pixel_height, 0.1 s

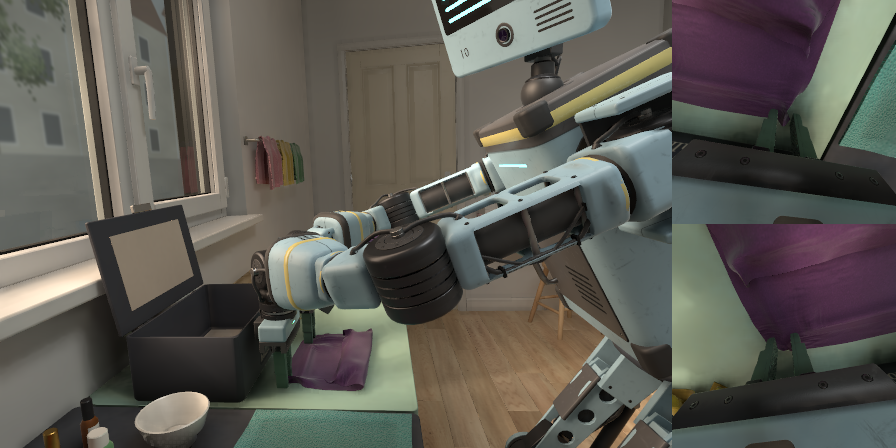R -81 376 879, 0 100 0, -12 0 -99, 20. L -116 376 698, 0 100 1, -13 1 -99, 19. Base. Camera 389, -1 14 99, 100 5 0

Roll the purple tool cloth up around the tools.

R309336010500500500494 L284378009499500500494 B500500500
